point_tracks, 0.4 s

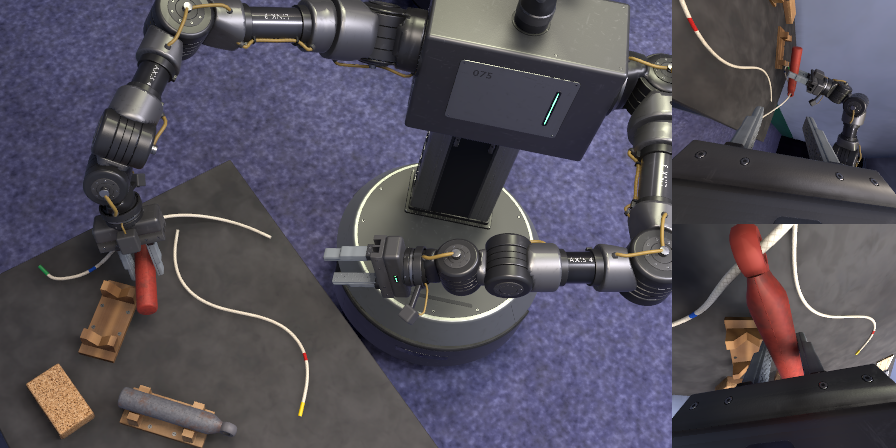R -330 79 1598, 16 75 64, 98 -20 -1, 35. L 0 72 1539, -96 1 28, -22 -65 -73, 56. Camera 1524, 8 -50 -86
0: (124.2, 216.3, 1.521)
1: (130.0, 271.5, 1.598)
2: (160.6, 265.3, 1.597)
10: (405.2, 266.2, 1.505)
11: (329.9, 251.7, 1.512)
12: (339.9, 279.4, 1.567)

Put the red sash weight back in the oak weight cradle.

0: (101.3, 234.2, 1.503)
1: (112.9, 285.1, 1.584)
2: (124.0, 285.5, 1.581)
10: (406.0, 265.8, 1.505)
11: (330.7, 251.2, 1.511)
12: (340.5, 278.9, 1.567)
